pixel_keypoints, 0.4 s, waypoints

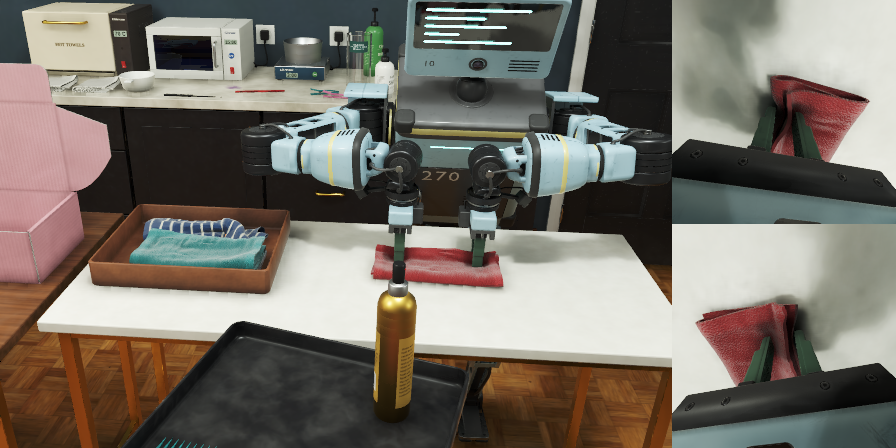R 135 60 1408, 0 89 46, 11 -45 88, 29. L 296 71 1388, 0 89 46, -11 46 -88, 23. Base. Camera 1477, 1 -90 -43

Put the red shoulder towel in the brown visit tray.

R563478474561551498562533487 L646487474639559498639542489 B500500500
